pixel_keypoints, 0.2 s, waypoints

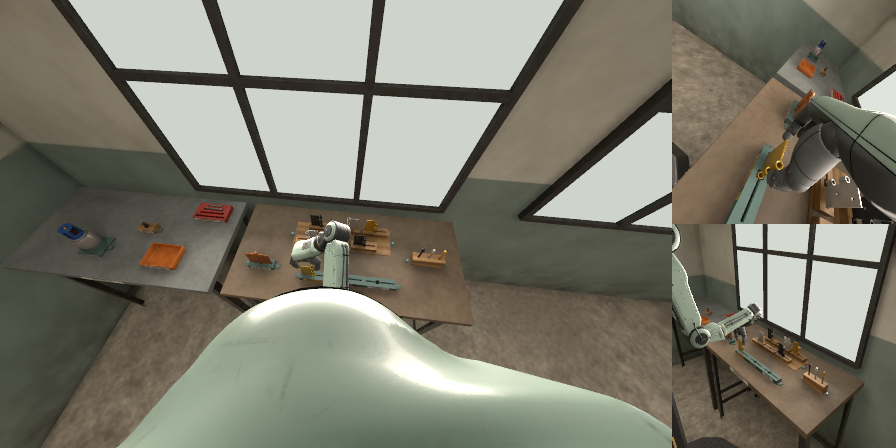R -122 173 907, -1 61 79, -99 -11 8, 39, tips 18 15 149, 19 93 150, 8 54 76, -14 51 67. Base. Camera 1795, 0 -56 -83

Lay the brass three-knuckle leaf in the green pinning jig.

R466537490477563491460559492t500498500i500502500m500500502r500499502 B500500500
